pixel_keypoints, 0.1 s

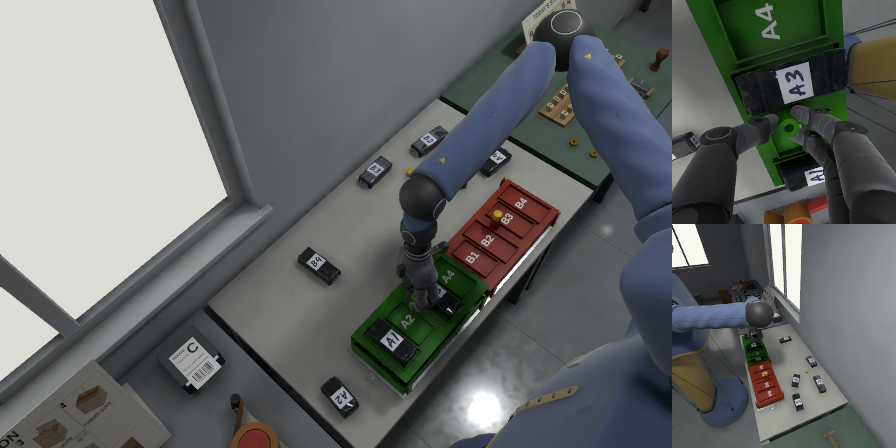R 192 175 1361, 8 64 76, 46 66 -60, 11, tips 0 -17 176, 15 18 178, -15 16 178. Base. Camera 1402, -6 -53 -84

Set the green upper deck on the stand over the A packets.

R579569512575606509579615514t500518492i500483493m500484493 B500500500
